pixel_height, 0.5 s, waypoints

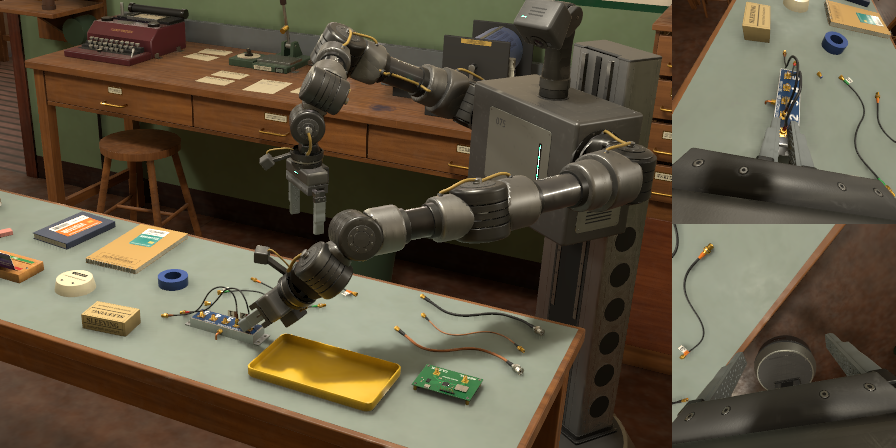R -49 766 1794, 0 100 0, -45 0 89, 110. L -140 813 1430, -63 68 37, 50 0 86, 12. Camera 849, 1 40 92, 100 -2 0

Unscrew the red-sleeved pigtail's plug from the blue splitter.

R305217082500500500500 L248318039500422500488
